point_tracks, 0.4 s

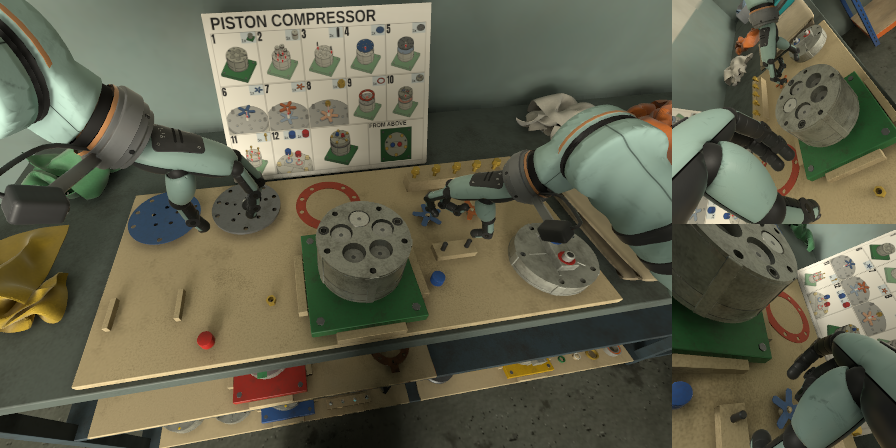R 180 1 479, -1 63 78, -81 -46 36, 34, tips 13 7 95, 13 70 94, 6 36 62. L -121 -10 342, -1 63 77, -89 35 -29, 38, tips 13 -13 105, 18 -64 106, 3 -64 105. Base. Head -1 37. Camera 459, 0 -63 -78
0: (481.3, 163.6, 0.385)
1: (469.0, 232.1, 0.469)
2: (435.8, 216.1, 0.488)
3: (0.013, 0.007, 0.095)
4: (0.013, 0.070, 0.094)
5: (0.006, 0.036, 0.062)
10: (185.4, 116.1, 0.249)
11: (198.5, 223.3, 0.334)
12: (251.1, 205.1, 0.351)
13: (0.013, -0.013, 0.105)
14: (0.018, -0.064, 0.106)
15: (0.003, -0.064, 0.105)
base: (0.000, 0.000, 0.000)
head: (-0.017, 0.646)

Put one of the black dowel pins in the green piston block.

0: (470.2, 184.7, 0.415)
1: (455.0, 242.5, 0.502)
2: (435.9, 232.9, 0.514)
3: (0.014, 0.023, 0.090)
4: (0.013, 0.060, 0.091)
10: (185.4, 115.9, 0.249)
11: (198.4, 223.2, 0.333)
12: (251.2, 205.0, 0.351)
14: (0.018, -0.065, 0.106)
